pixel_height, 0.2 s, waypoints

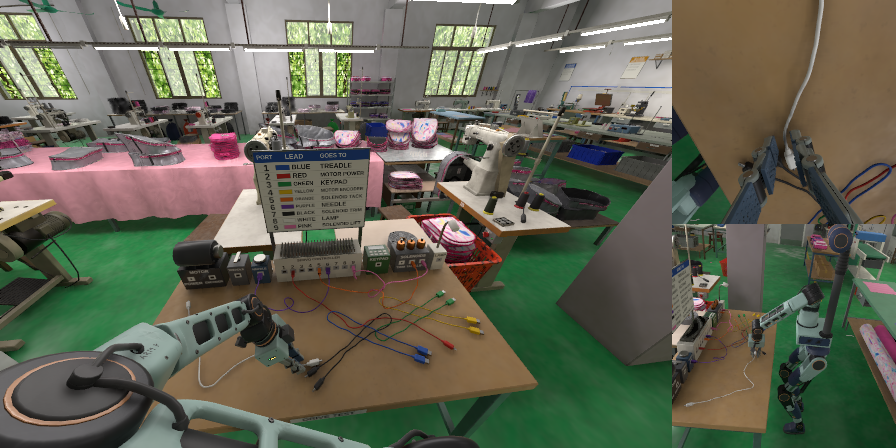R -111 692 337, 33 94 9, -24 -1 97, 20. Base. Head -6 32. Camera 723, 0 53 85, 100 0 0

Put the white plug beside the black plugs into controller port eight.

R301362027500500500500 B500500500 E500499
